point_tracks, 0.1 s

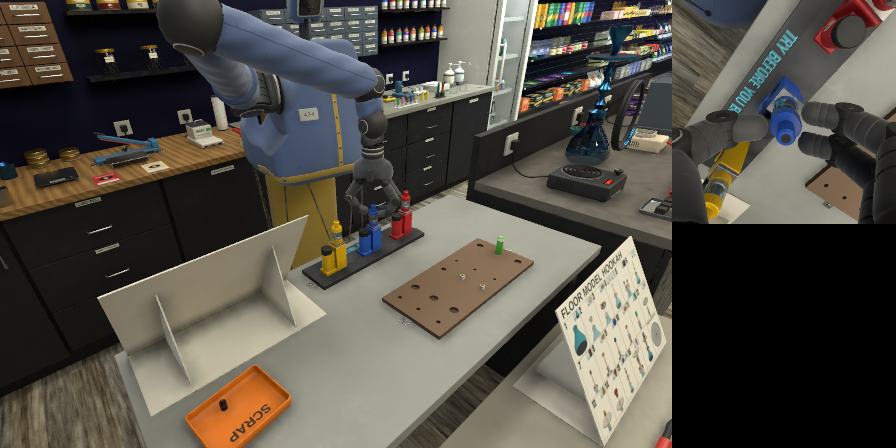R 109 -31 1094, 5 87 48, 96 8 -25, 27, tips 0 -26 159, 15 24 160, -15 24 160. Base. Camera 640, -5 -88 -48
0: (371.8, 174.4, 1.036)
1: (364.2, 211.9, 1.100)
2: (379.9, 213.0, 1.088)
3: (0.000, -0.026, 0.159)
4: (0.015, 0.024, 0.160)
5: (-0.015, 0.024, 0.160)
base: (0.000, 0.000, 0.000)

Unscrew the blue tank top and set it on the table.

0: (372.0, 174.3, 1.037)
1: (366.1, 211.4, 1.102)
2: (378.2, 213.4, 1.087)
3: (0.000, -0.021, 0.159)
4: (0.015, 0.019, 0.160)
5: (-0.015, 0.019, 0.160)
